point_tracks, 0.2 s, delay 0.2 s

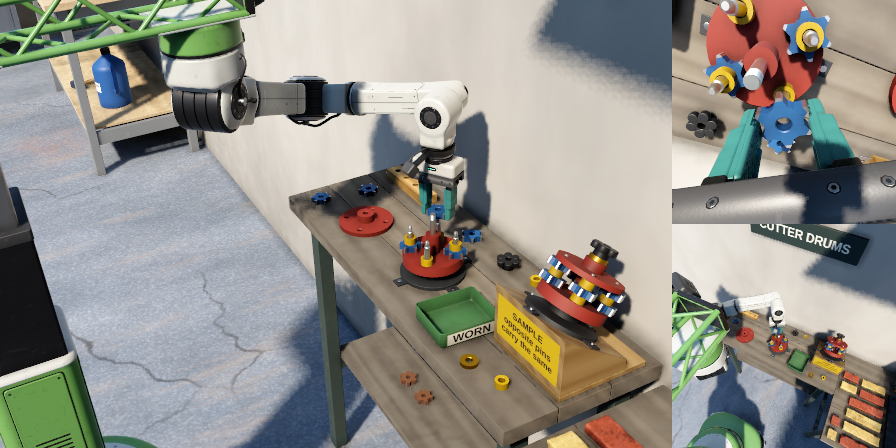R 214 -31 1685, 7 85 52, -82 -25 51, 44. Base. Camera 990, -7 -85 -52
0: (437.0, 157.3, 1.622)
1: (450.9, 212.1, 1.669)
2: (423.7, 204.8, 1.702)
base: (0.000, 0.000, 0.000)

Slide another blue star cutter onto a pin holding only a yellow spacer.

0: (437.1, 162.8, 1.630)
1: (448.4, 216.6, 1.679)
2: (426.3, 210.5, 1.706)
